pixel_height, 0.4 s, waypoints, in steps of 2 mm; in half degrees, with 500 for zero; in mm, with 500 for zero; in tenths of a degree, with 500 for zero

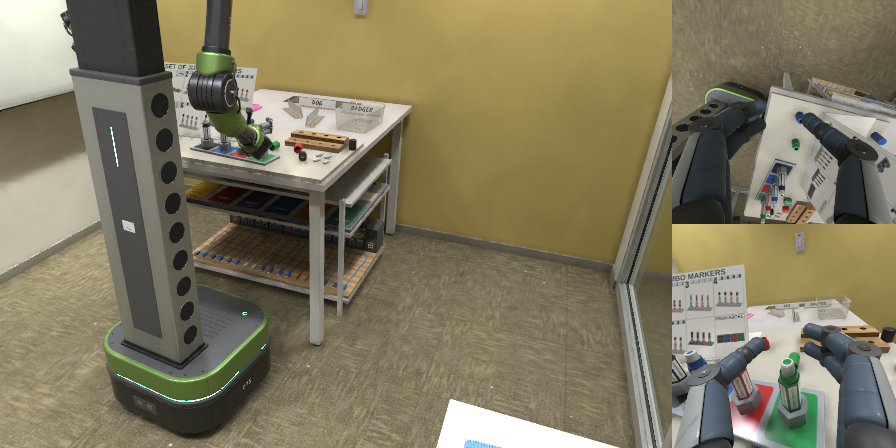R -263 530 1845, 20 -1 98, 98 2 -20, 42, tips 0 -30 145, 12 29 147, -12 29 147. L -881 431 2029, 0 100 0, 21 0 98, 39, tips 0 29 146, 12 -27 147, -12 -27 147. Base. Camera 1437, 1 45 89, 100 -2 0

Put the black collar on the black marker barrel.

R258115466500500500499t500500500i500500500m500500500 L099079503500500500501t500500500i500500500m500500500 B500500500
